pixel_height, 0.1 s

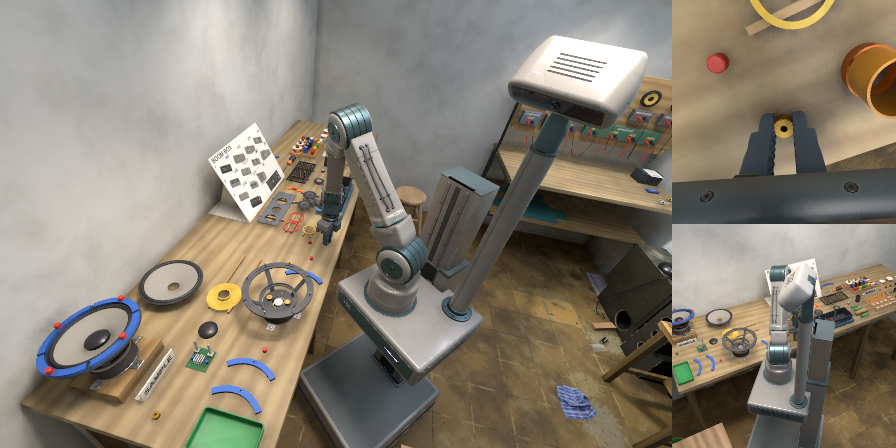R 49 835 950, 0 100 0, 53 0 85, 14. Base. Camera 848, 6 62 79, 99 -10 0

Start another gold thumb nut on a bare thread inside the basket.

R326237028500500500486 B500500500
